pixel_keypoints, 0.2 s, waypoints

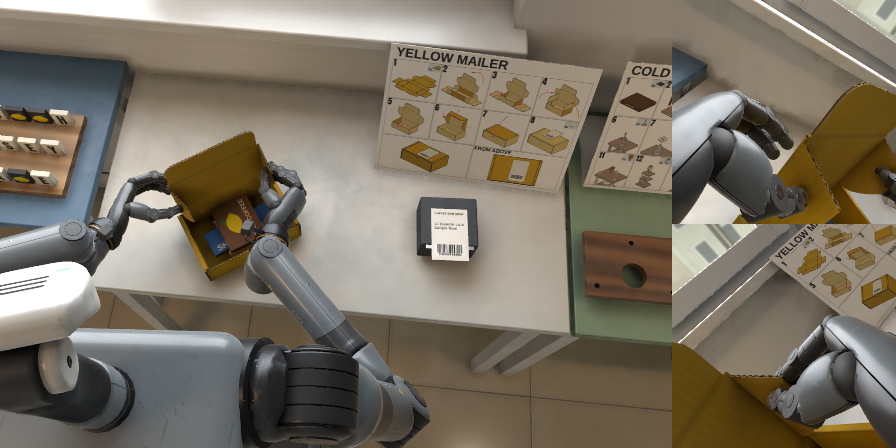R -132 -106 1269, -47 -71 52, 88 -44 18, 0, tips 18 38 123, 24 52 125, 6 53 124, -13 53 122. L -323 -55 1243, 87 -9 49, 30 89 -36, 41, tips 16 -18 124, 26 -75 125, 6 -75 125, -15 -75 121. Base. Camera 1298, 1 -37 -93

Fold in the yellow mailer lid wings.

R460483500430423500438417500t503518493i499490497m500497498r500495498 L283460502348469505341433503t501500500i500500500m500500500r500500500 B500500500
